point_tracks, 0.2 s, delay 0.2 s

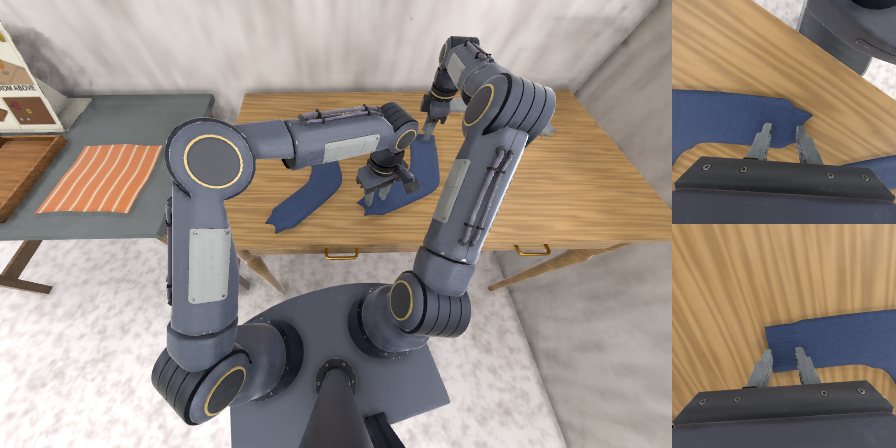R 296 -301 744, 0 48 88, -17 86 -48, 33. L 108 -71 620, 0 48 88, -90 39 -21, 34. Base. Camera 1344, 0 -48 -88
0: (440.2, 95.3, 0.639)
1: (425.2, 125.7, 0.757)
2: (425.6, 136.5, 0.732)
10: (382.6, 165.8, 0.515)
11: (366.0, 200.5, 0.614)
12: (383.1, 193.2, 0.625)
base: (0.000, 0.000, 0.000)

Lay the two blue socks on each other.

0: (438.1, 99.0, 0.649)
1: (423.5, 128.5, 0.766)
2: (424.0, 139.3, 0.741)
10: (381.9, 168.9, 0.524)
11: (365.7, 202.5, 0.624)
12: (382.5, 195.3, 0.635)
